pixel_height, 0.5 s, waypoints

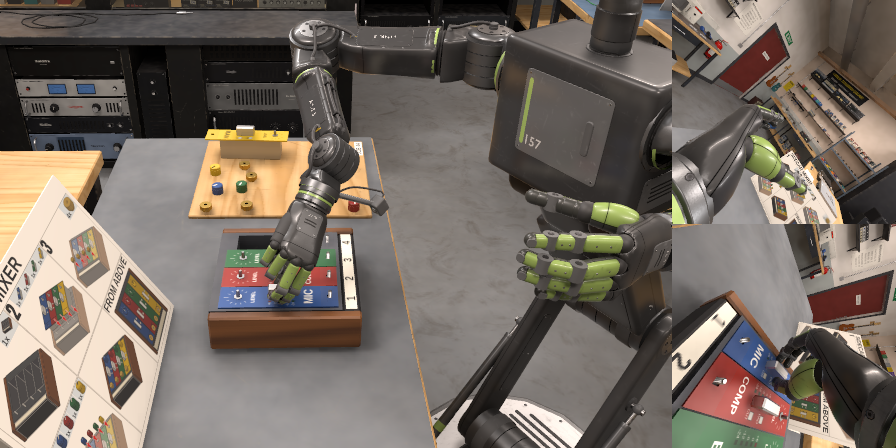R -77 689 851, -49 87 -5, 0 -5 -100, 22, tips 15 28 125, 24 65 125, 6 65 125, -10 41 65, -21 39 59. L 201 363 557, -96 -9 28, 26 13 96, 96, tips 15 12 123, 21 -106 124, 4 -106 125, -13 -107 122, -28 -104 102. Base. Camera 782, 1 55 83, 100 -2 0

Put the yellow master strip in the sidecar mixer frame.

R269240136481537491508t500496500i500504500m500504500r500499501l500500499 L536220419 B500500500
